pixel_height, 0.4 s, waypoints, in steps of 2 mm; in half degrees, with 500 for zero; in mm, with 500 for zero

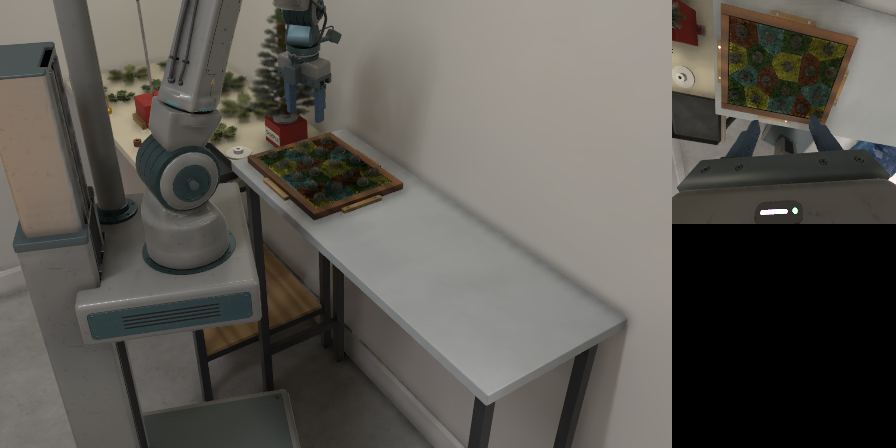R -70 658 1428, 0 100 0, 76 0 -65, 70. Camera 1621, 0 55 83, 100 1 0

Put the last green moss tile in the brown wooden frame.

done
